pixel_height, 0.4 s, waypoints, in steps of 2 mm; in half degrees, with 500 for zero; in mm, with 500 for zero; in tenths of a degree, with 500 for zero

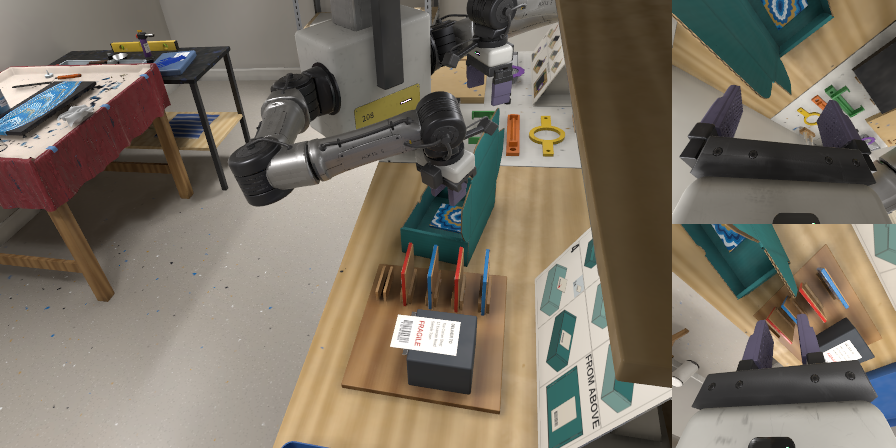R 139 586 829, 12 97 23, 66 10 -74, 32. L 267 518 1095, 0 100 0, -29 0 96, 94. Base. Camera 1688, -8 61 79, 99 12 0

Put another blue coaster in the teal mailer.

R477236513476449503500 L487088585500499500500 B500500500
